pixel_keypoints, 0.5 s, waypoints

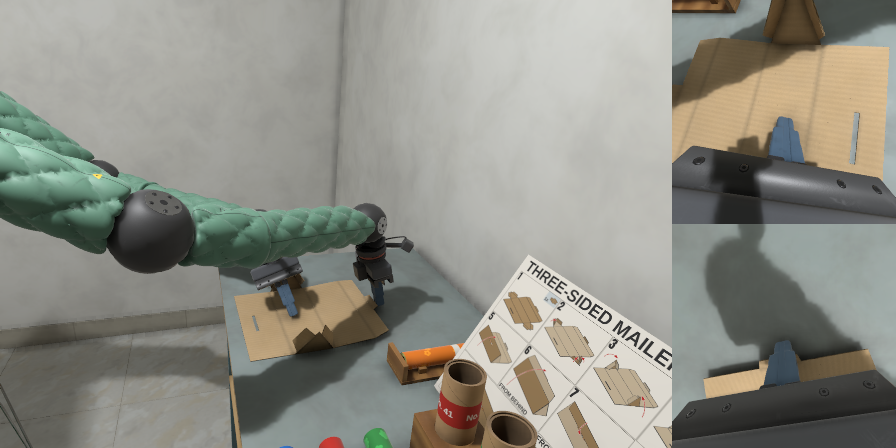R 103 182 1125, 16 89 43, 32 37 -87, 0. L -101 200 1079, 39 92 -10, -91 36 -20, 0. Base. Camera 602, 5 -93 -37

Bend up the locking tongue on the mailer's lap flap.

R530550498535611497538617497 L437564504453638507461633507 B500500500
